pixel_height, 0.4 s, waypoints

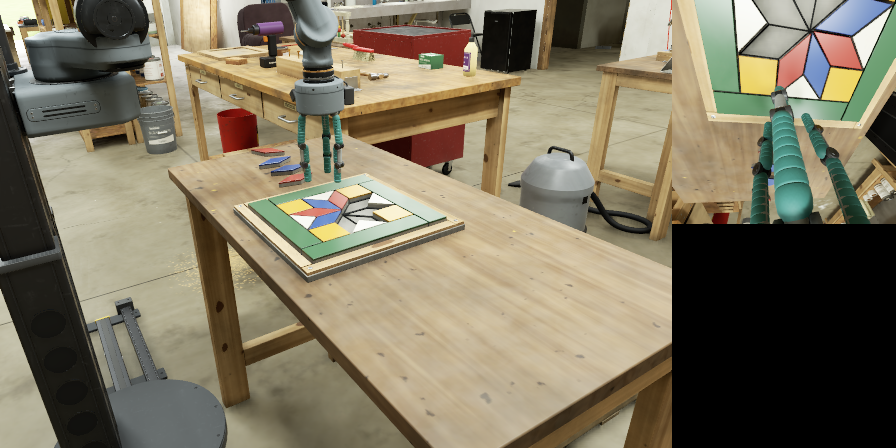R -42 385 1076, 0 100 0, -17 0 -99, 60. Base. Camera 451, -2 43 90, 100 4 0

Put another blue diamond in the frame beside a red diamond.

R293153067500449500500
